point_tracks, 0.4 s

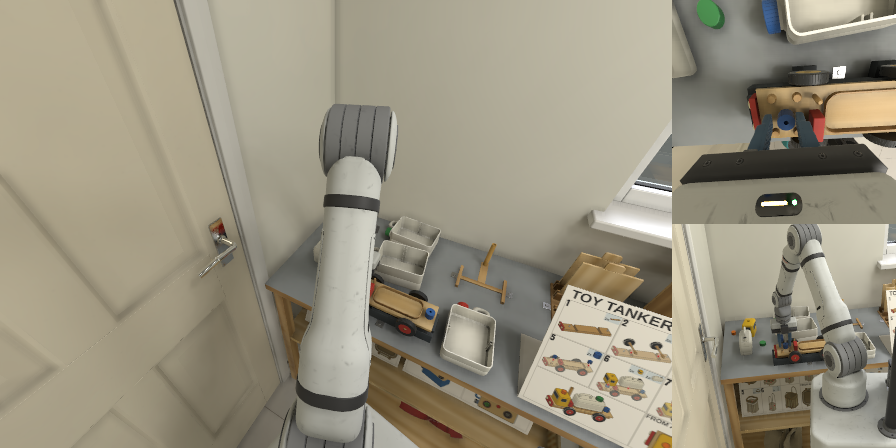R 65 170 883, 0 78 63, 89 29 -36, 33. Base. Head -51 39. Camera 1533, 0 -78 -63
0: (358.5, 250.5, 0.808)
1: (348.6, 275.6, 0.893)
2: (364.5, 281.9, 0.874)
base: (0.000, 0.000, 0.000)
head: (-0.888, 0.680)

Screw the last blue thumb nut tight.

0: (358.9, 250.8, 0.807)
1: (348.7, 276.5, 0.890)
2: (365.2, 281.5, 0.875)
